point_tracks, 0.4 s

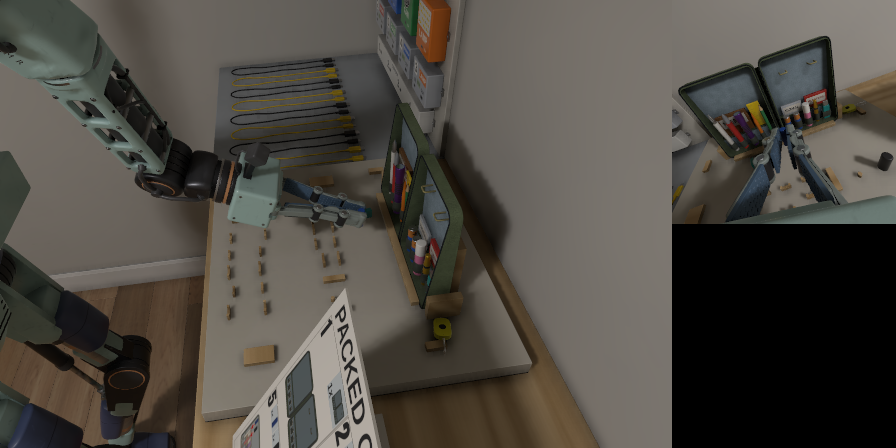R 24 -18 756, 94 22 27, 4 70 -71, 10. Base. Camera 618, -4 -73 -68
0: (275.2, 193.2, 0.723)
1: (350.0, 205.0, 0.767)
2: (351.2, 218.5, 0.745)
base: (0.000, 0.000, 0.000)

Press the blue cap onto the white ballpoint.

0: (300.8, 159.0, 0.719)
1: (362.7, 153.1, 0.791)
2: (371.2, 162.4, 0.774)
